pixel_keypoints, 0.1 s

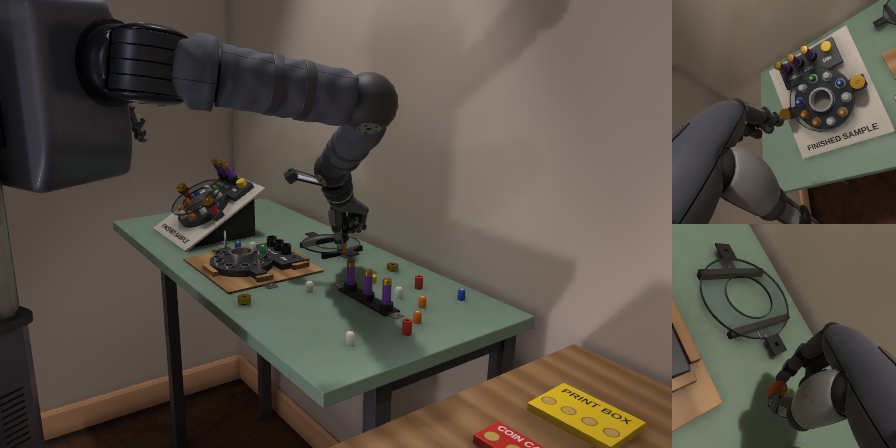R 14 45 1446, -1 96 29, 37 -27 89, 2, tips 15 35 124, 16 61 125, 6 44 68, -10 40 59, -21 40 54. L -520 -204 1533, -1 96 29, -66 22 -72, 96, tips 15 12 123, 21 -106 124, 4 -106 125, -13 -107 122, -28 -104 102. Base. Camera 526, 1 -96 -29

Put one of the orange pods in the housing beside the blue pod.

R485437502482515503486512499t501513496i502487496m500500497r500500499l500501498 L281298500 B500500500
